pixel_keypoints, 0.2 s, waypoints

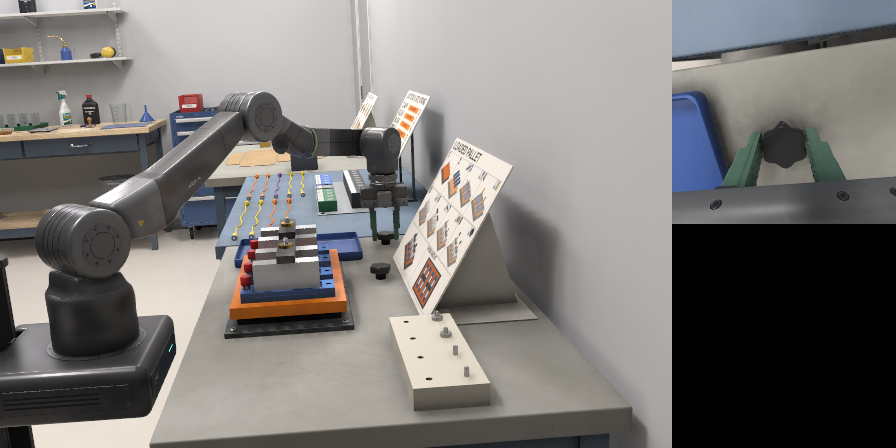R 120 27 1745, 5 97 22, 100 -5 -2, 41. Base. Camera 454, -6 -97 -23

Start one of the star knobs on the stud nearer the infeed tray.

R545439499538513499557511499 B500500500
